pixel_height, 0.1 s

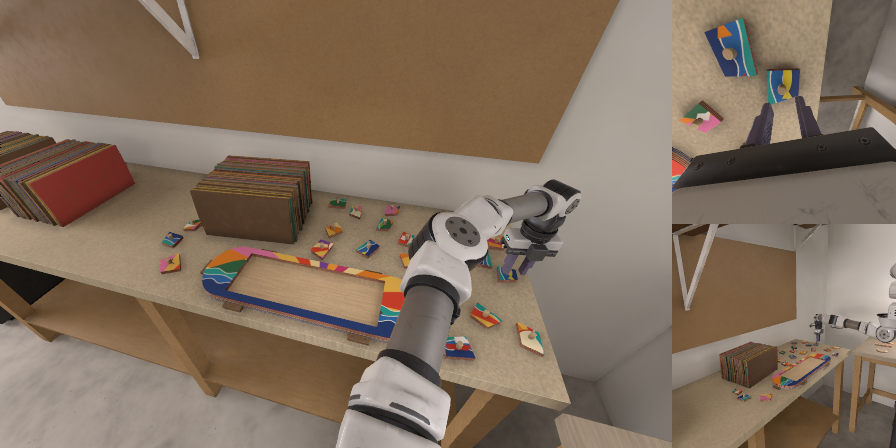R 471 558 504, 0 100 0, 100 0 -9, 32. Base. Head 11 39. Camera 607, 0 63 78, 100 0 0

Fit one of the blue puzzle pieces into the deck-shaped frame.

R511268039
